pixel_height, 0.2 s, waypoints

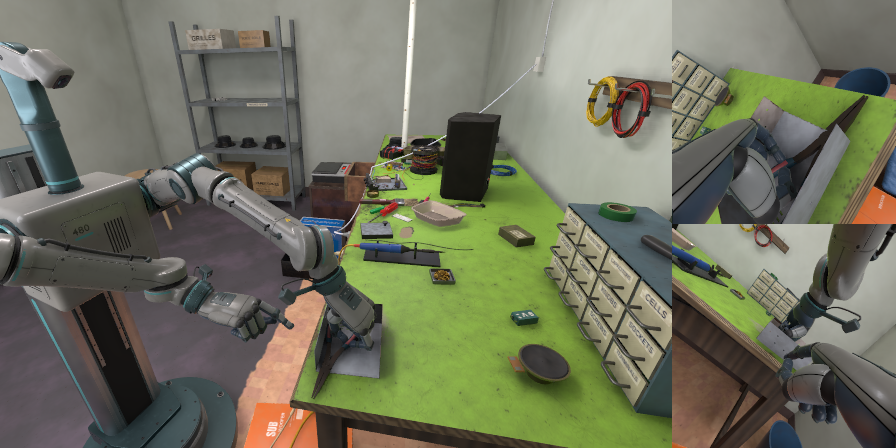R -164 510 518, 39 92 -8, 90 -40 -18, 0, tips 33 78 94, 29 110 116, 6 29 74, -8 26 69, -19 29 64. L 13 519 503, -9 98 17, -87 -16 48, 0, tips 17 -37 104, 19 -57 104, 7 -32 70, -8 -29 64, -17 -31 57. Camera 521, -1 44 90, 100 3 0

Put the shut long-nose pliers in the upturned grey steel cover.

R279335001500499499500t500500500i499501500m500500500r500501500l501500500 L348343001501500500500t505476475i504518488m500500500r500500499l501500501
